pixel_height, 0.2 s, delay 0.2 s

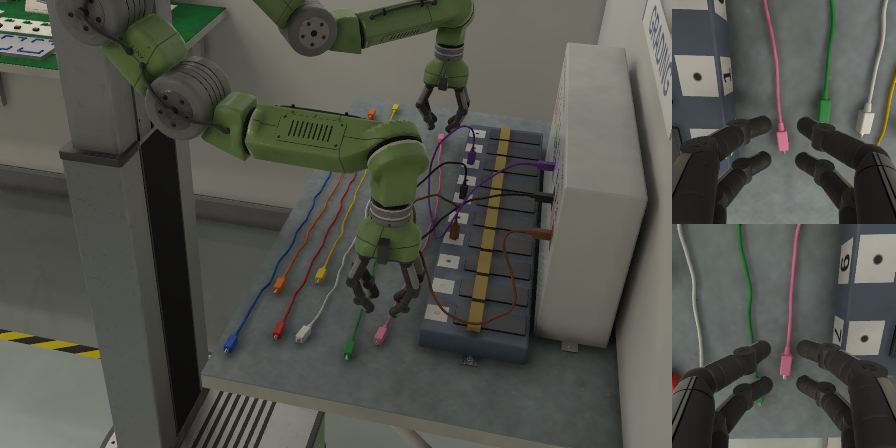R 88 757 939, 0 100 -1, 97 0 -24, 22, tips 19 -19 147, 18 19 146, -18 19 147, -18 -19 146. L 244 757 1555, 0 100 1, -97 -1 24, 22, tips 18 19 146, 18 -19 146, -18 -19 147, -18 19 147. Base. Camera 816, 1 55 83, 100 -2 0

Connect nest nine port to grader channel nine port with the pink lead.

R384306046500506500501t500500500i500500500m500500500r500500500 L441126047499493499501t500500500i500500500r500500500 B500500500
